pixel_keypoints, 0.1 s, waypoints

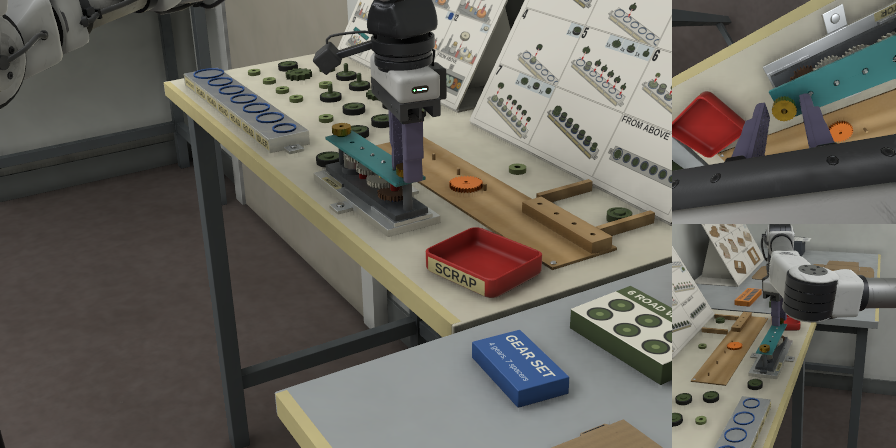R 82 -69 1129, 6 90 43, -24 -40 88, 34. Camera 508, -6 -90 -43

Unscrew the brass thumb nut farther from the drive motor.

R566261500568420508570403493
